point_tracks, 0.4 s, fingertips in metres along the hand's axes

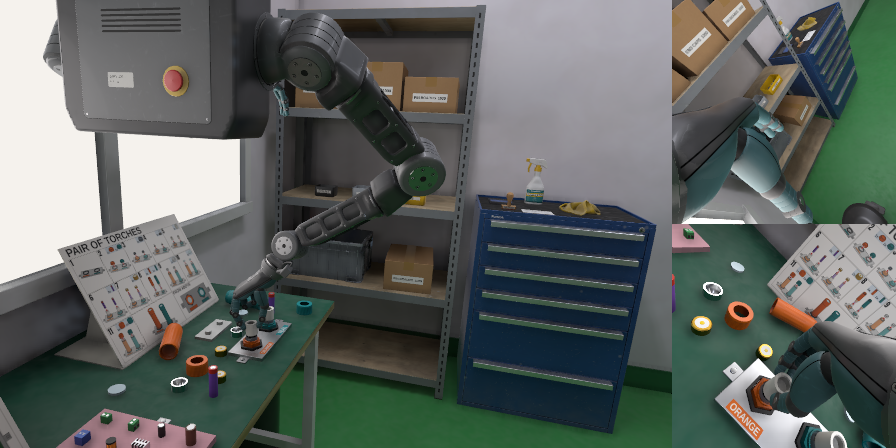R -209 245 1092, 2 97 24, -100 2 1, 21, tips 15 28 124, 24 65 125, 6 65 125, -10 44 55. L -216 -378 1482, -5 97 23, -77 11 -63, 96, tips 15 12 123, 21 -106 124, 4 -106 125, -13 -107 122. Base. Camera 563, 4 -97 -22
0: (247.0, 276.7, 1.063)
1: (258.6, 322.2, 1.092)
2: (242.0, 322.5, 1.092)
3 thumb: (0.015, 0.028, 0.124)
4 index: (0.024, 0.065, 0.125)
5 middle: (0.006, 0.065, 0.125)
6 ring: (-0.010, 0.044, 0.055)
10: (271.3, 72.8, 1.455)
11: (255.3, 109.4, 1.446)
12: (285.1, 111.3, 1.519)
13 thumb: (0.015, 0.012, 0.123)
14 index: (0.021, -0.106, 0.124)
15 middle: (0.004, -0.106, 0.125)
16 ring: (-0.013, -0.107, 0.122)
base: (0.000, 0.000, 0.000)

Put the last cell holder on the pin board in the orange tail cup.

0: (247.1, 277.5, 1.064)
1: (255.8, 323.1, 1.093)
2: (245.1, 323.3, 1.093)
3 thumb: (0.015, 0.042, 0.120)
4 index: (0.023, 0.059, 0.124)
5 middle: (0.006, 0.057, 0.122)
10: (271.3, 72.9, 1.455)
11: (255.3, 109.5, 1.446)
12: (285.1, 111.4, 1.519)
